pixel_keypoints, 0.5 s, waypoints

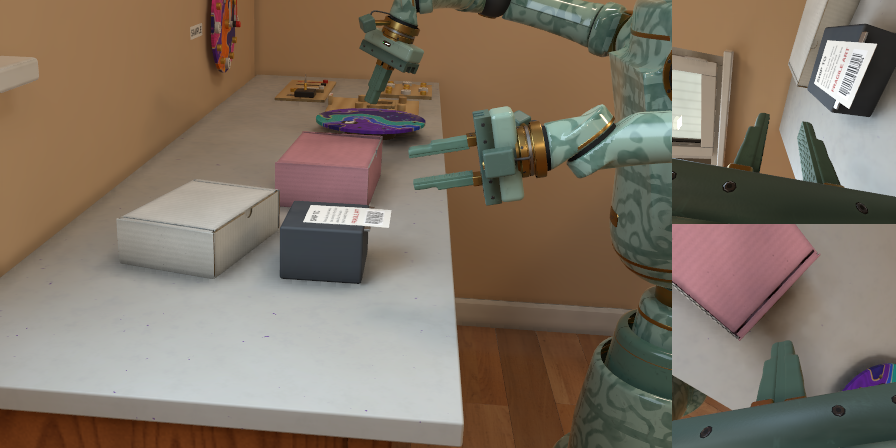R 70 -244 1621, -37 86 35, -71 -50 49, 0. L 107 -71 1060, -98 14 16, 18 94 29, 31. Base. Camera 1285, 3 -95 -32

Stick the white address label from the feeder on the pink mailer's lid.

R559222501539313501531306501 L679391501586442501580384501 B464443503
